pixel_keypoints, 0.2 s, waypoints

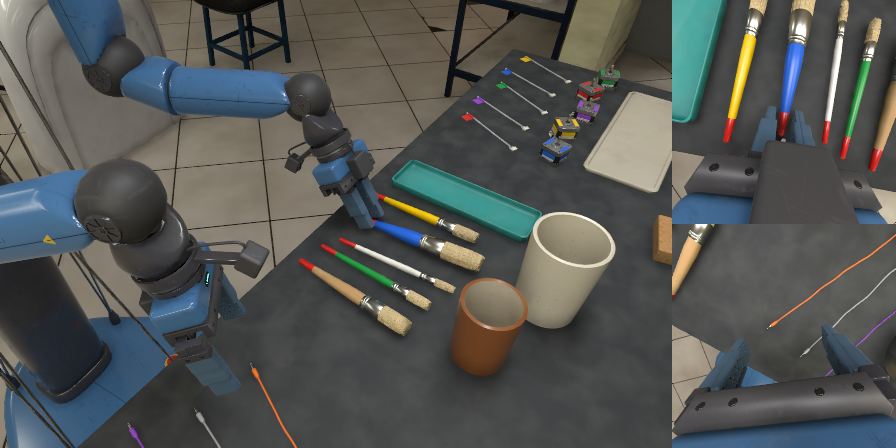R -125 140 589, 28 72 64, 9 64 -76, 94. L 57 -13 861, 46 81 37, -55 58 -60, 22. Camera 606, 0 -72 -69

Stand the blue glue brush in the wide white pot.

R343578500 L500399502526501500539477504
